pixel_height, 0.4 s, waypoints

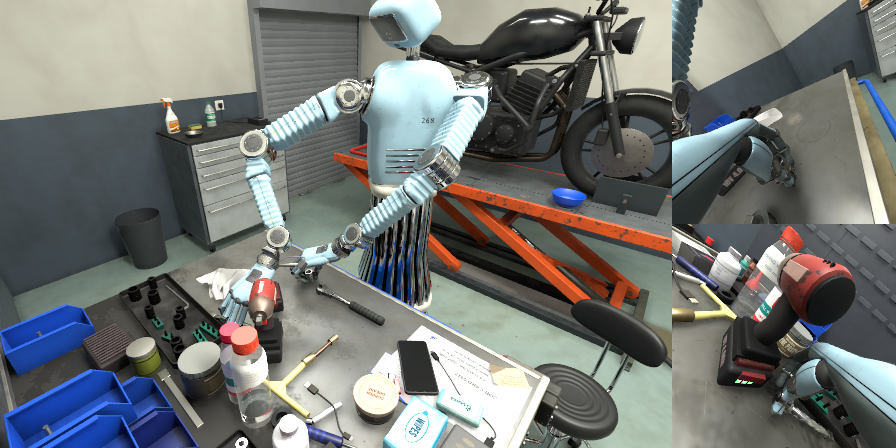R -242 673 708, -4 100 2, -52 0 -86, 29, tips 16 66 127, 24 111 128, 7 112 127, -11 112 123, -28 115 106. L -89 679 938, 2 99 10, 99 0 -15, 15, tips 16 -74 127, 25 -104 127, 7 -108 128, -11 -99 123, -28 -101 106. Camera 702, 0 46 89, 100 1 0

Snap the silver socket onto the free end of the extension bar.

R245320033493498494500t500500500i500500500m500500500r500501500l500500500 L310274023500500500485t503481493i498513497m500511498r500500500l500500500
